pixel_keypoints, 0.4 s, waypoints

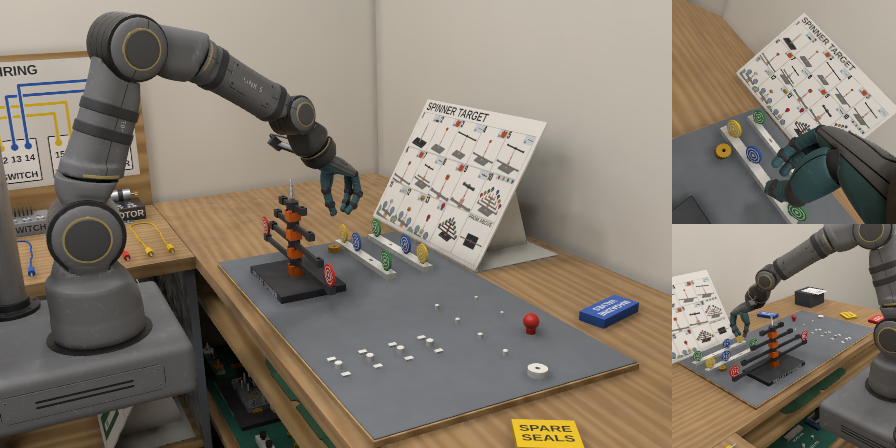R 7 -29 1348, 0 94 34, 83 -19 52, 14, tips 12 26 105, 20 53 106, 5 53 105. Base. Camera 487, -4 -96 -29

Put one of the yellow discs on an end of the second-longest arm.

R506395587499485583517481580t500500500i500501500m500500500 B500500500
